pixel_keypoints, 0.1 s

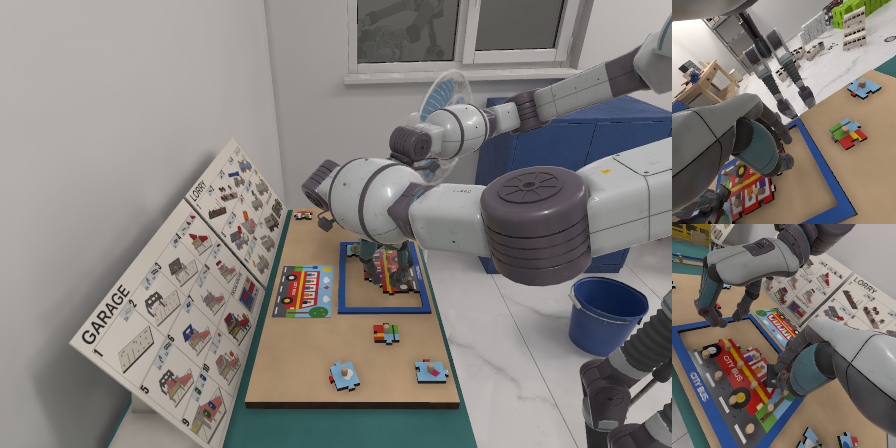R 102 26 1070, 1 92 40, -88 20 -43, 0, tips 22 47 153, 34 68 154, 9 67 154. L 112 120 924, 7 87 48, -99 3 9, 17, tips 22 -39 153, 33 -77 155, 9 -77 154. Base. Camera 1451, -3 -87 -50

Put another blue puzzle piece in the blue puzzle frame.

R551461460550528457545529462t500504499i499497499m499498499 L539527450531599450550595458t500501500i500500500m500500500 B500500500
